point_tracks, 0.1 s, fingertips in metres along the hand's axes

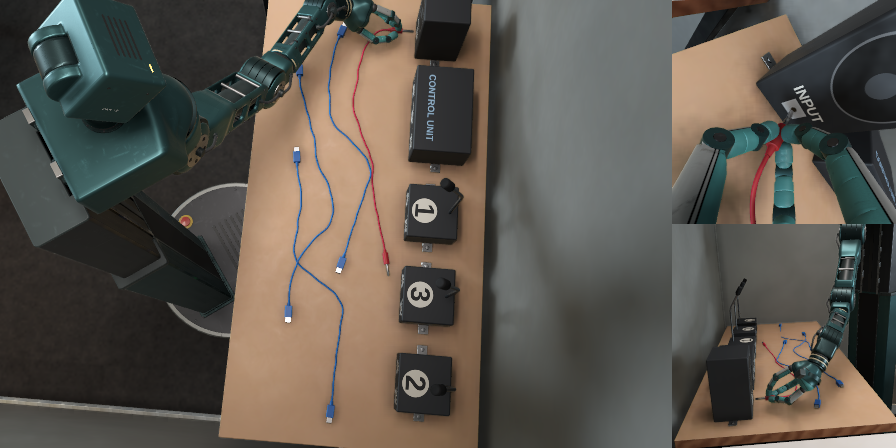R 153 -506 1578, 86 22 46, 13 78 -61, 8, tips 0 -15 152, 5 3 152, -13 8 152. Base. Camera 1487, 0 -21 -98
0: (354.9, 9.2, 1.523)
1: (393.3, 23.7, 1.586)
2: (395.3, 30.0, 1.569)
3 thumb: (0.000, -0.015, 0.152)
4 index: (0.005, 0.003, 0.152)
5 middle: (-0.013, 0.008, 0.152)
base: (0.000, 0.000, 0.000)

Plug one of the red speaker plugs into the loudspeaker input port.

0: (358.1, 11.0, 1.525)
1: (396.6, 26.2, 1.586)
2: (398.0, 30.8, 1.574)
3 thumb: (0.000, -0.012, 0.151)
4 index: (0.004, 0.003, 0.152)
5 middle: (-0.010, 0.004, 0.150)
